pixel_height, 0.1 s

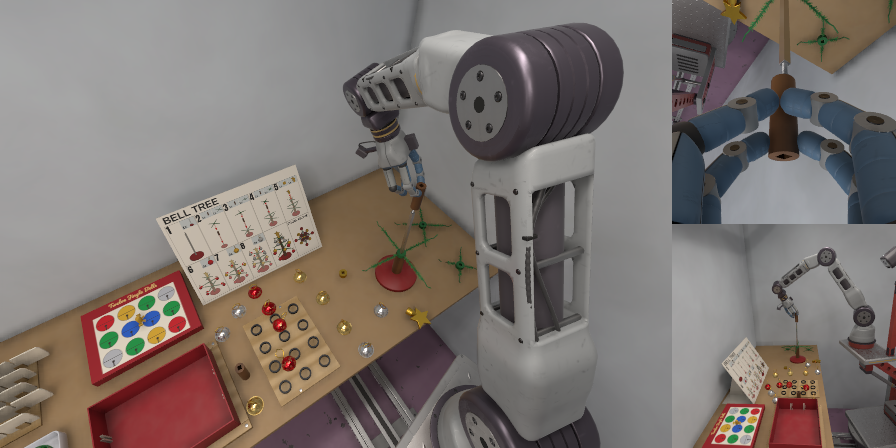R 180 549 557, 46 87 -19, 36 1 93, 0, tips 18 -10 144, 18 6 143, -18 16 146, -18 -18 146. Base. Camera 939, 0 78 63, 100 0 0

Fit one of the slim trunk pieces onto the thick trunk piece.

R410187386500500499499t500500500i500500500m500489496r500511496
